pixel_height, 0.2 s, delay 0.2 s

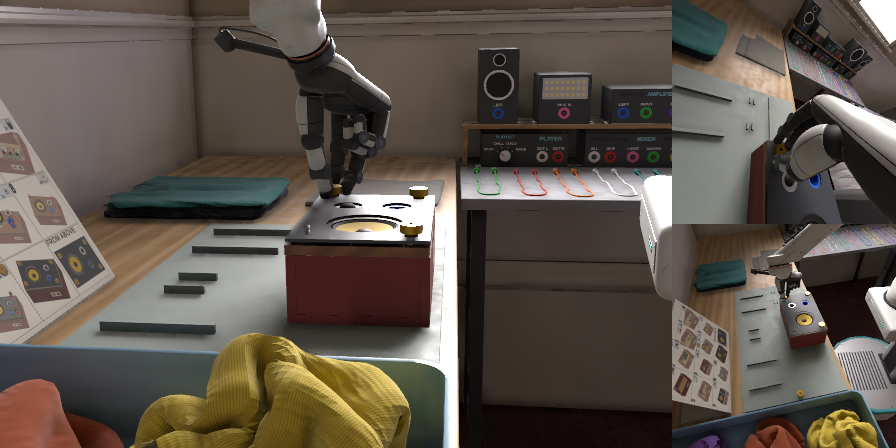R -8 210 1163, -1 100 0, 55 0 83, 15, tips 21 48 176, 34 85 178, 9 84 177, -14 58 83, -30 58 75. Base. Camera 347, 0 23 97, 100 2 0

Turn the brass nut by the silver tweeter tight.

R331182136499598499486t503515495i498492497m499495498r499502496l500501498 B500500500
